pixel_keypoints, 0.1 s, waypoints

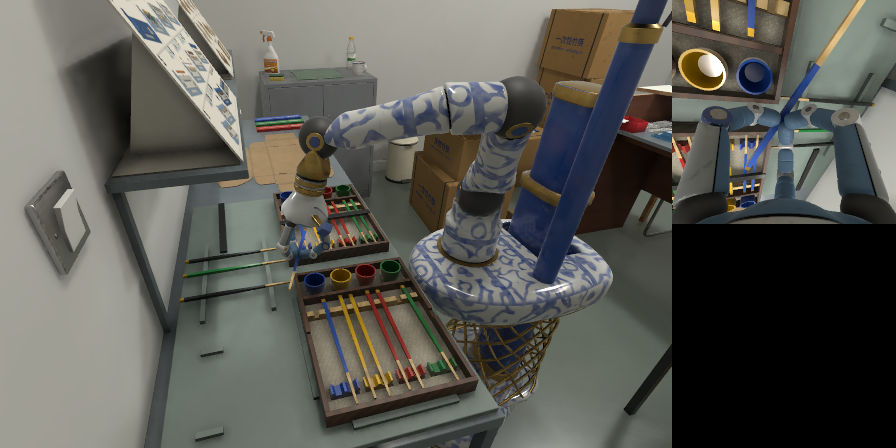R -83 66 764, -21 87 44, -98 -22 -4, 3, tips 0 -13 132, 8 5 131, -4 5 131. Base. Camera 569, 0 -84 -54

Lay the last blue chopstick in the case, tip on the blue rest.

R486543355483627368473626364t500511493i489493491m509491491 B500499500
